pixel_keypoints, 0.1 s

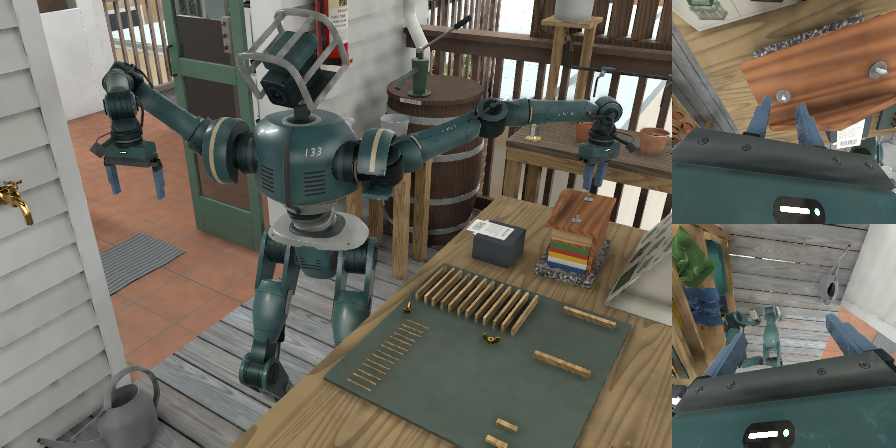R -467 -78 1422, 3 88 47, -96 -11 26, 110. L 709 -112 1664, 2 88 47, -88 24 -41, 34. Base. Camera 920, -3 -88 -47

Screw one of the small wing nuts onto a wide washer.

L762377500 B487498504
